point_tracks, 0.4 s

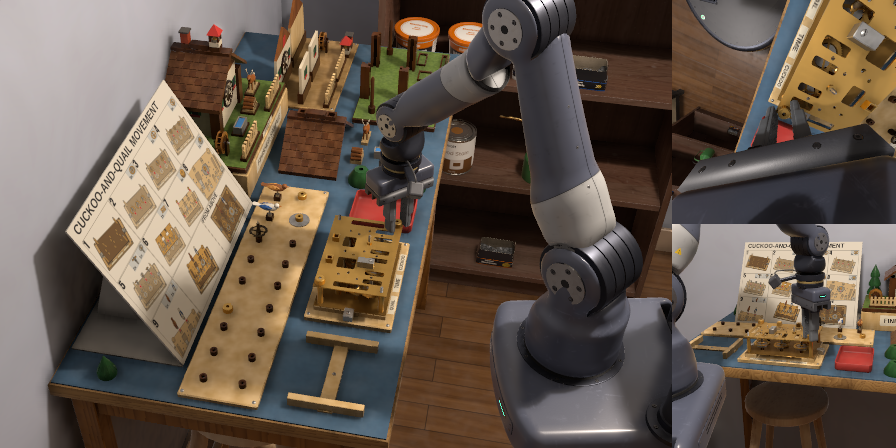R 109 -4 1651, 0 75 66, -87 33 -38, 21. Camera 1160, 0 -76 -65
0: (399.4, 166.7, 1.572)
1: (406.2, 216.7, 1.659)
2: (386.9, 224.3, 1.643)

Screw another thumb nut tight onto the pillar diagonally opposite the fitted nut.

0: (399.2, 166.5, 1.573)
1: (405.0, 221.9, 1.648)
2: (387.9, 219.2, 1.654)
